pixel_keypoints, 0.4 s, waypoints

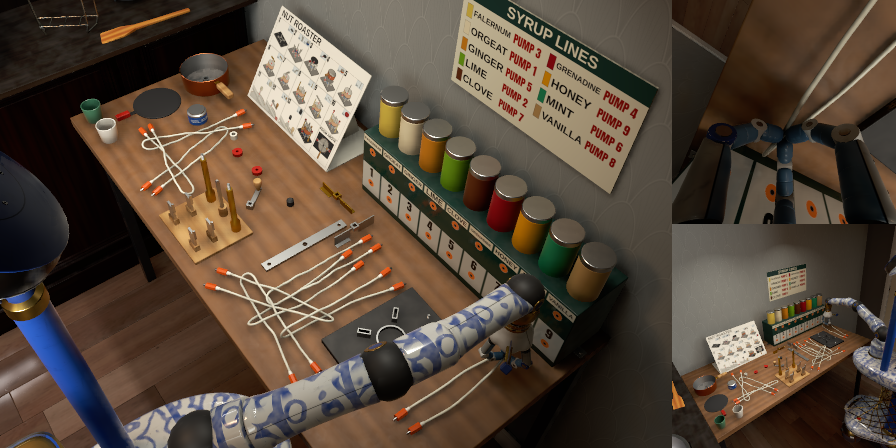R 365 288 1442, 4 63 78, -67 -56 49, 4, tips 0 -10 134, 8 6 133, -8 5 133. Base. Camera 1324, 0 -65 -76

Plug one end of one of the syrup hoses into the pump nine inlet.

R675651496669697497662690495t500505497i495496496m505496496
